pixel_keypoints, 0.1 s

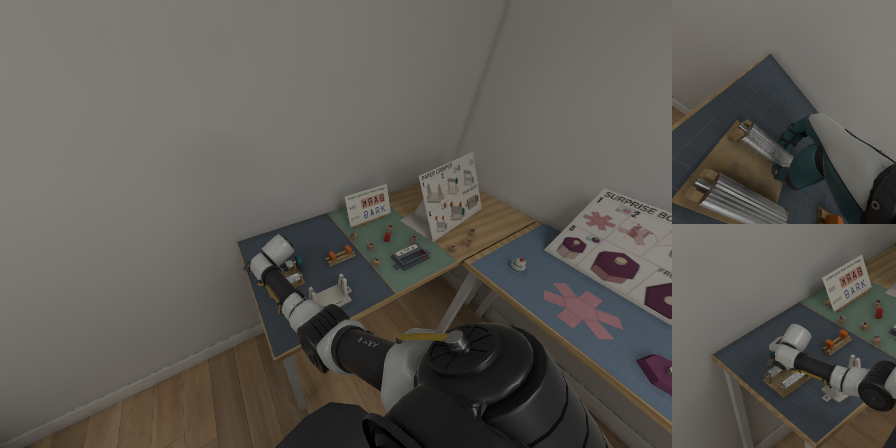R -197 157 896, 17 69 70, -47 -57 67, 22, tips 15 28 124, 24 65 125, 7 66 125, -10 41 57, -21 40 52. Base. Head -41 39. Camera 731, 0 -77 -64

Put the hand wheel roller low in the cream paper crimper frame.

R437528496449563502446555491t502523493i498487496m499489496r500500499l500501500 B500500500 E501500
